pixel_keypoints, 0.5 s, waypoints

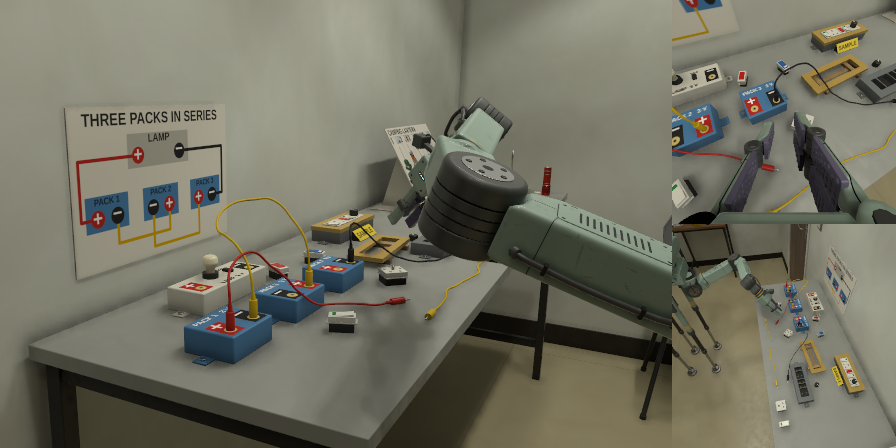R 126 -18 1167, -44 56 70, 80 -12 59, 25. Base. Camera 388, 2 -98 -21

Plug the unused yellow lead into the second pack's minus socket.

R590422462566507460590506447 B500500500
